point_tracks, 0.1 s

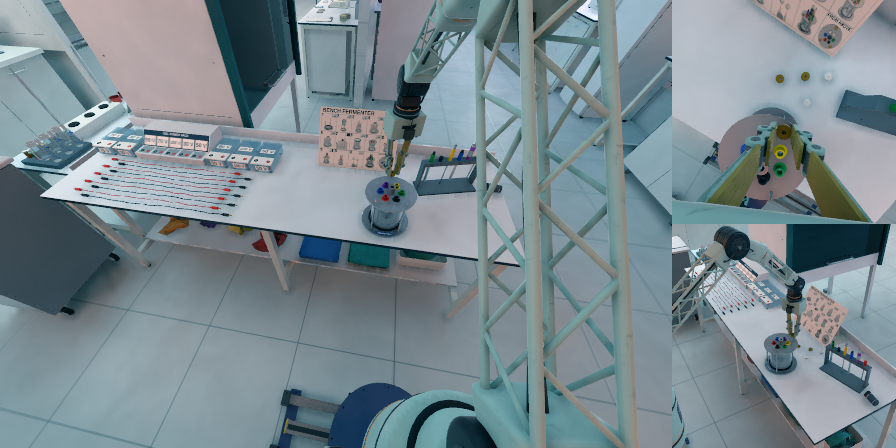R 237 -228 1014, 0 63 78, 96 -20 17, 28. Base. Camera 865, 0 -63 -78
0: (398.0, 142.5, 0.920)
1: (386.7, 169.1, 1.010)
2: (397.5, 167.1, 1.018)
base: (0.000, 0.000, 0.000)

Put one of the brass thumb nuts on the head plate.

0: (397.8, 143.4, 0.923)
1: (388.6, 169.5, 1.014)
2: (395.3, 168.3, 1.019)
